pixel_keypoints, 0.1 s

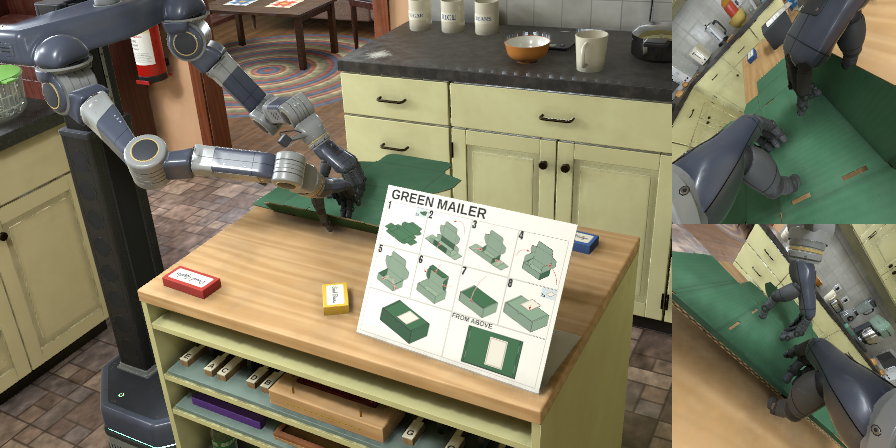R 0 -15 1897, 30 80 52, 44 -60 67, 50, tips 16 15 124, 21 102 125, 4 58 125, -13 58 122, -28 90 109. L 12 -70 2013, 10 88 46, -85 -17 50, 52, tips 15 -13 124, 21 -80 125, 4 -81 125, -12 -81 122, -27 -83 110. Base. Camera 885, -9 -88 -46

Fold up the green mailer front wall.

R484427501494502502506479500t499501500i500502500m500495500r500495500l500500500 L499396502490458503517466502t503502500i500498500m500500501r500500500l500500500 B500500500
